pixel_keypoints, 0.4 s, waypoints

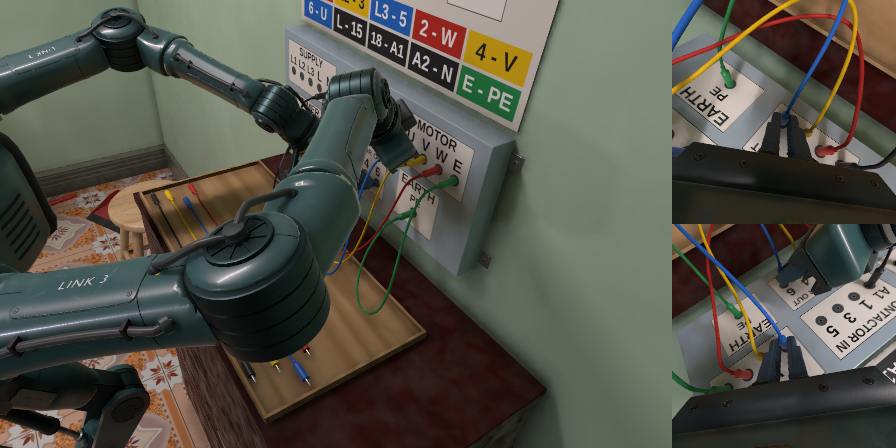R 98 -118 749, 35 14 93, -47 -83 30, 11. L 50 -78 866, 71 51 49, -50 -13 86, 11. Base. Camera 1465, 5 -79 -62

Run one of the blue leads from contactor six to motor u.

R549348507571393508565378503 L484372509528429504534430515 B500500500
